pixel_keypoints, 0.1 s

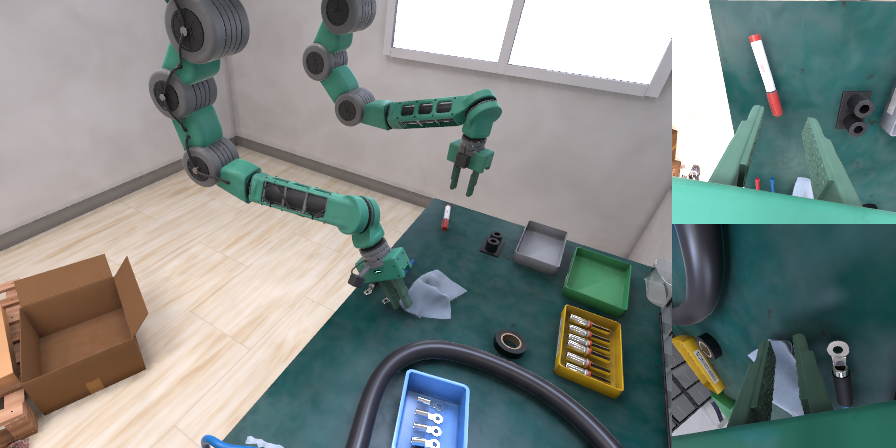R 155 190 875, 46 86 22, -70 20 68, 21. L 364 -95 1117, -3 82 58, 68 44 -59, 42. Base. Camera 1439, 3 -82 -57

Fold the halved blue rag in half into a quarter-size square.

R541557474575624468552625485 L632409459632473460614460462 B500500500
